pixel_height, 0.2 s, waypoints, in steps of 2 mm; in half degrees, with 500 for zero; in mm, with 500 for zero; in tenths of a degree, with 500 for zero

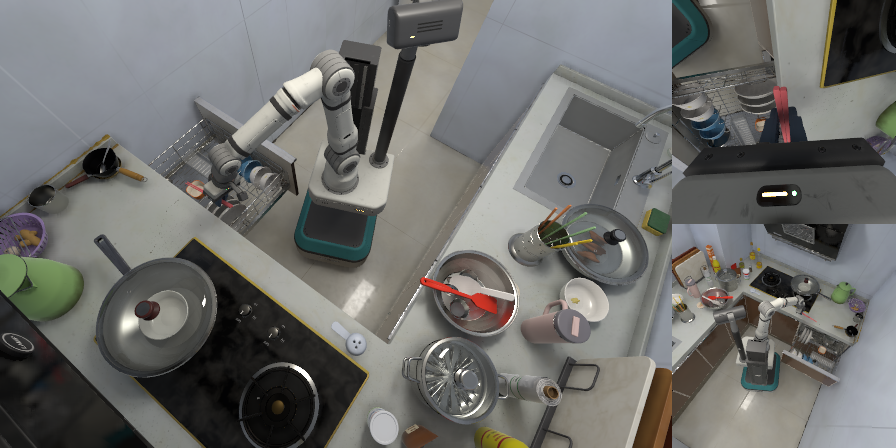R -359 926 485, -33 94 -9, -56 -27 -78, 13. Base. Camera 1857, 3 92 40, 100 -3 0

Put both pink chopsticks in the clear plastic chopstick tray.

R211188453514505504497 B500500500
